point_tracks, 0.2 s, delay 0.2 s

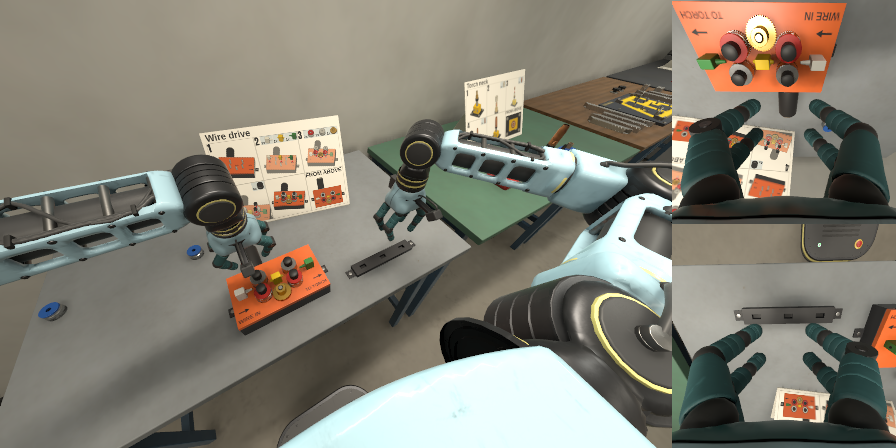R 152 7 560, 0 67 75, -88 35 -31, 44, tips 18 -30 131, 19 30 131, -19 30 131, -19 -29 131. L -190 58 478, -13 45 88, -88 36 -31, 50, tips 19 34 131, 19 -32 131, -19 -32 131, -19 32 131. Base. Camera 573, 0 -67 -75
0: (407.4, 188.2, 0.470)
1: (405.7, 221.2, 0.570)
2: (385.3, 230.3, 0.550)
3: (0.018, -0.030, 0.131)
4: (0.019, 0.030, 0.131)
5: (-0.019, 0.030, 0.131)
6: (-0.019, -0.029, 0.131)
10: (229.9, 225.3, 0.372)
11: (229.1, 256.7, 0.467)
12: (261.9, 243.6, 0.489)
13: (0.019, 0.034, 0.131)
14: (0.019, -0.032, 0.131)
15: (-0.019, -0.032, 0.131)
16: (-0.019, 0.032, 0.131)
base: (0.000, 0.000, 0.000)

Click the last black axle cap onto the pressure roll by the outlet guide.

0: (407.4, 188.2, 0.470)
1: (405.8, 221.2, 0.570)
2: (385.5, 230.2, 0.550)
4: (0.019, 0.031, 0.131)
6: (-0.019, -0.029, 0.130)
10: (154.0, 240.9, 0.317)
11: (164.6, 280.7, 0.404)
12: (216.8, 260.4, 0.433)
13: (0.019, 0.043, 0.131)
14: (0.019, -0.042, 0.131)
15: (-0.019, -0.043, 0.131)
16: (-0.019, 0.042, 0.131)
